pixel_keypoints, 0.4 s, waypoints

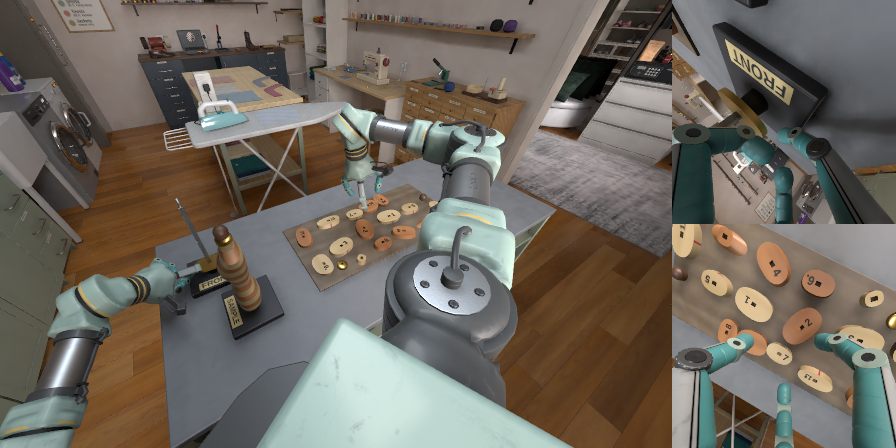R 89 -89 773, 22 65 73, -87 47 -16, 78, tips 0 -47 147, 40 24 147, -40 24 147. L -404 137 675, 12 -1 99, -11 99 2, 9, tips 0 0 147, 17 -9 108, -16 -10 108. Base. Head -59 42. Camera 597, 0 -74 -67

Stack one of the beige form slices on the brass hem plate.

R554420592570449577549469591i500500500m500500500 L315590500352583500353563500t500499500i500500500m500500500 B500500500
